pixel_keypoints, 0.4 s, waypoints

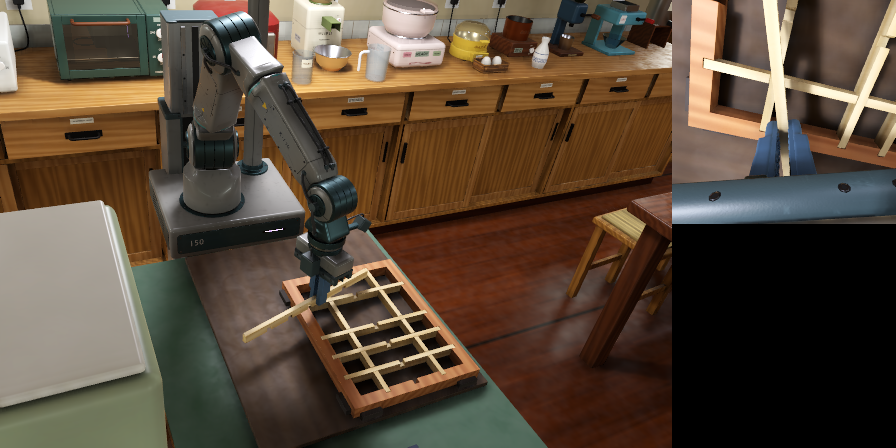R -34 140 1128, -12 82 56, 69 48 -55, 8. Base. Camera 1627, 12 -82 -56

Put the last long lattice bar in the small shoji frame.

R512537501501609496510612506 B500500500
